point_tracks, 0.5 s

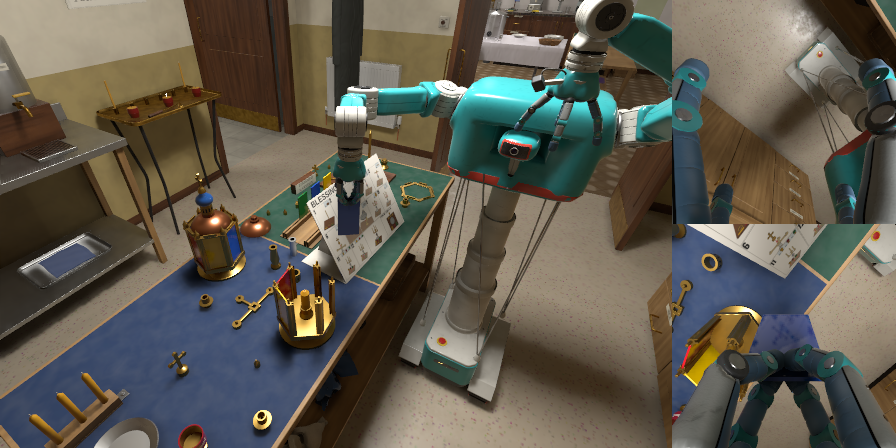R 34 -63 920, 0 80 60, 75 40 -52, 3, tips 0 -8 123, 8 0 122, 0 8 123, -9 0 122. L 462 -190 726, 1 80 60, -86 -31 42, 126, tips 0 73 123, 73 0 123, 0 -73 123, -73 0 123. Base. Camera 1645, -1 -80 -60
0: (348.8, 158.0, 0.847)
1: (344.3, 197.6, 0.926)
2: (351.1, 200.8, 0.913)
3: (0.000, -0.008, 0.123)
4: (0.008, 0.000, 0.122)
5: (0.000, 0.008, 0.123)
6: (-0.009, 0.000, 0.122)
10: (579.4, 71.3, 0.654)
11: (517.9, 125.6, 0.757)
12: (596.2, 139.3, 0.696)
13: (0.000, 0.073, 0.123)
14: (0.073, 0.000, 0.123)
15: (0.000, -0.073, 0.123)
16: (-0.073, 0.000, 0.123)
base: (0.000, 0.000, 0.000)

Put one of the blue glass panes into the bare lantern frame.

0: (349.2, 157.5, 0.847)
1: (345.1, 197.4, 0.925)
2: (351.0, 200.1, 0.915)
3: (0.000, 0.004, 0.115)
4: (-0.009, 0.000, 0.112)
5: (0.000, -0.011, 0.111)
6: (0.009, 0.000, 0.111)
10: (579.6, 70.9, 0.655)
11: (518.2, 125.1, 0.757)
12: (596.5, 138.8, 0.697)
base: (0.032, 0.000, 0.000)
